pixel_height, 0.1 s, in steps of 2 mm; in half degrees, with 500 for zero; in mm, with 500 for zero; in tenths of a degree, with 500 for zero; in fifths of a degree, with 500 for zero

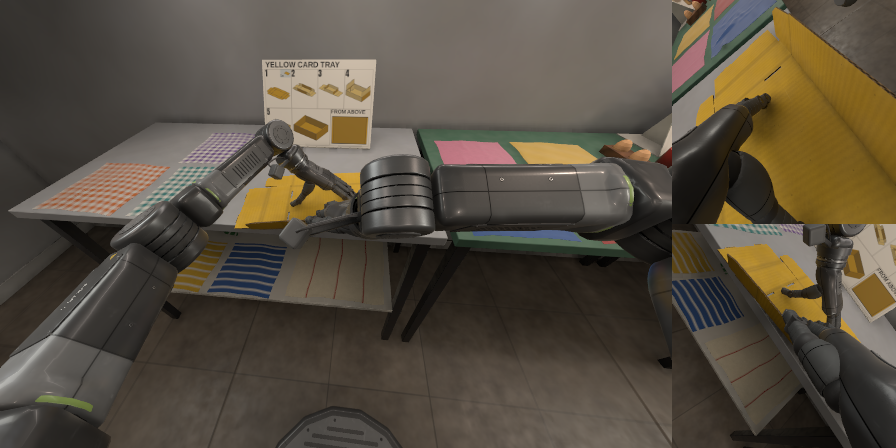R 4 338 264, 0 100 0, -37 0 93, 28, tips 56 103 74, 27 141 100, 4 153 102, -18 142 102, -40 123 85. L -45 425 488, -1 100 -1, -100 -1 0, 96, tips 15 36 107, 27 -140 101, 15 -144 109, -17 -141 102, -30 -124 85. Base. Head 6 36. Camera 1265, -1 71 70, 100 2 0

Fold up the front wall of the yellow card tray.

R340249463500500500499t500500500i500502497m500500501r500503496l500500500 L322206420500500500500t500500500i499499499m500504503r500500500l500500500 B500500500
